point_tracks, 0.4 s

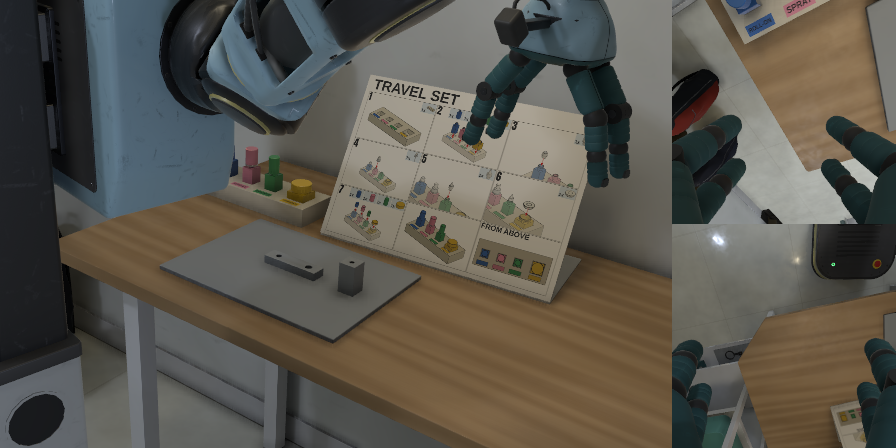R 187 -70 706, -6 91 41, -68 -33 65, 112, tips 19 -66 131, 19 66 131, -19 66 131, -19 -66 131. L -266 -217 1405, -22 92 32, 49 39 -78, 59, tips 18 38 131, 19 -38 131, -19 -38 131, -19 37 131. Base. Camera 1350, 6 -91 -41
0: (566.6, 9.7, 0.657)
1: (608.8, 166.5, 0.663)
2: (483.5, 127.0, 0.749)
3: (0.019, -0.066, 0.131)
4: (0.019, 0.066, 0.131)
5: (-0.019, 0.066, 0.131)
6: (-0.019, -0.066, 0.131)
10: (198.0, 35.4, 1.367)
11: (194.5, 108.0, 1.374)
12: (179.6, 96.4, 1.436)
13: (0.018, 0.038, 0.131)
14: (0.019, -0.038, 0.131)
15: (-0.019, -0.038, 0.131)
16: (-0.019, 0.037, 0.131)
base: (0.000, 0.000, 0.000)

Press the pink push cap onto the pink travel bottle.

0: (566.6, 9.7, 0.658)
1: (609.0, 166.5, 0.664)
2: (483.8, 127.0, 0.749)
10: (195.6, 33.7, 1.365)
11: (191.7, 106.4, 1.370)
12: (176.7, 94.9, 1.433)
15: (-0.019, -0.037, 0.131)
16: (-0.019, 0.038, 0.131)
